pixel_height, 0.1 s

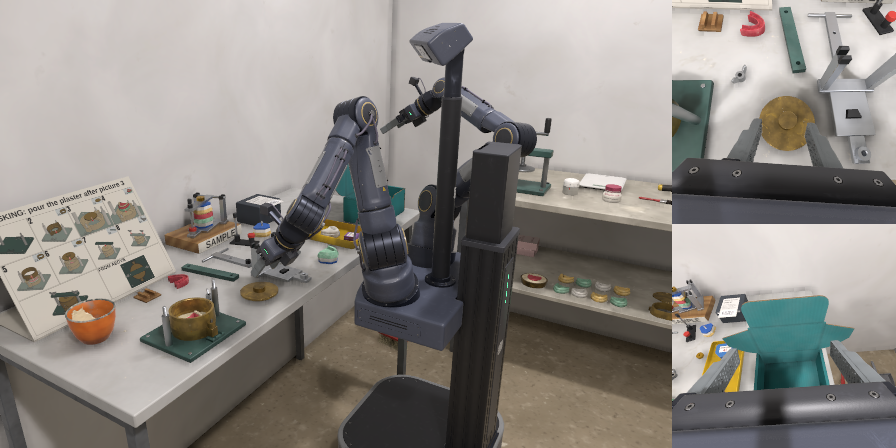R 188 343 1836, -70 57 42, 52 0 86, 110. L -185 589 1250, -50 77 39, 62 0 79, 52. Base. Camera 677, 0 35 94, 100 1 0

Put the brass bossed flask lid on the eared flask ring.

R391126334 L265270076501507501500 B500500500
